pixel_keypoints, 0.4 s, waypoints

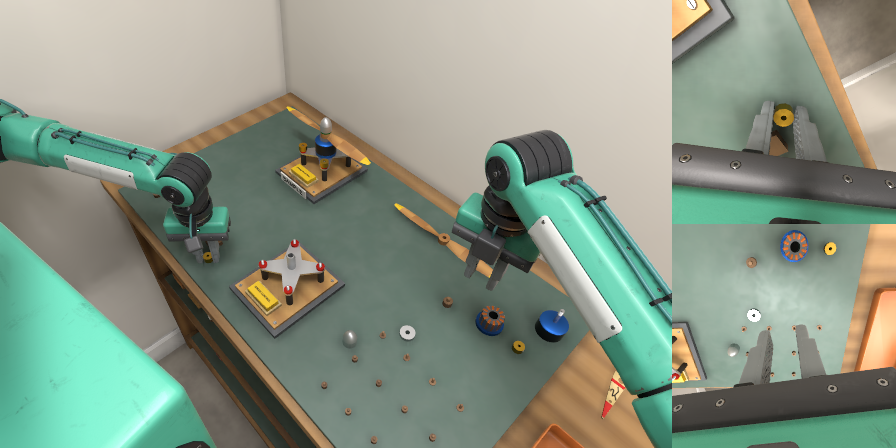R 215 74 682, -1 68 74, 78 47 -41, 25. L -259 64 940, -2 67 74, -100 2 -4, 21. Base. Camera 769, 1 -67 -74

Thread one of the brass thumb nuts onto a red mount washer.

R667491500630562500658586500 L360485499367545499377545498 B500500500
